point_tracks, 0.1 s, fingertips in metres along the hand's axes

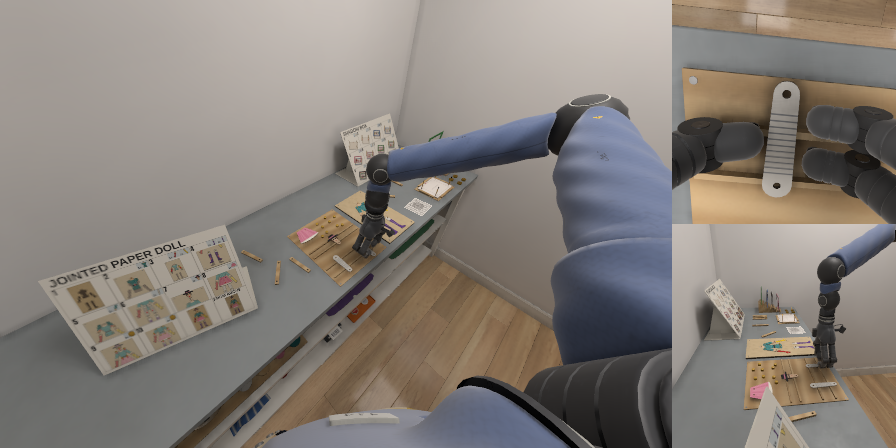R 135 100 905, 1 72 70, -70 50 -51, 25, tips 0 -24 159, 15 23 160, -15 23 160. Base. Camera 724, 0 -72 -69
0: (371.7, 226.7, 0.822)
1: (372.0, 244.7, 0.917)
2: (365.0, 250.8, 0.894)
3 thumb: (0.000, -0.024, 0.159)
4 index: (0.015, 0.023, 0.160)
5 middle: (-0.015, 0.023, 0.160)
base: (0.000, 0.000, 0.000)

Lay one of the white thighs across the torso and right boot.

0: (371.6, 227.8, 0.826)
1: (371.9, 245.6, 0.921)
2: (364.9, 251.7, 0.898)
3 thumb: (0.000, -0.025, 0.159)
